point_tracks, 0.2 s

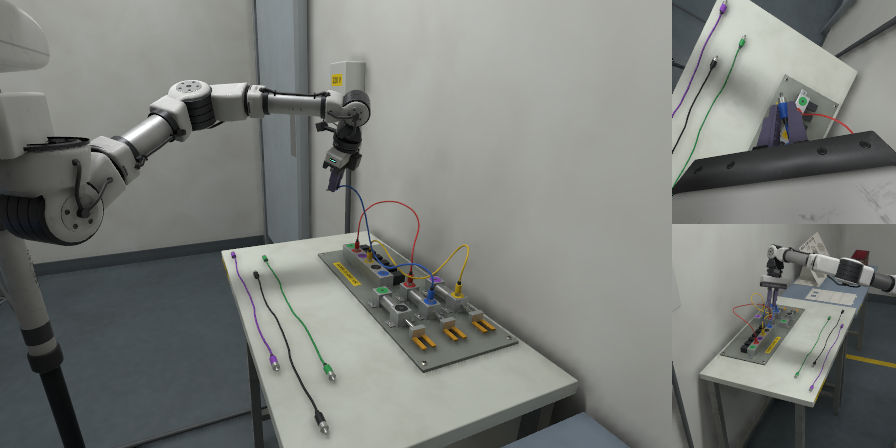R -5 -104 1004, -22 71 67, 47 -52 71, 11. Base. Camera 1335, 1 -94 -33
0: (344.1, 145.9, 0.924)
1: (330.4, 186.7, 0.993)
2: (336.0, 181.4, 1.015)
base: (0.000, 0.000, 0.000)

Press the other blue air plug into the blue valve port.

0: (358.4, 137.5, 0.875)
1: (347.1, 182.2, 0.943)
2: (349.5, 178.5, 0.958)
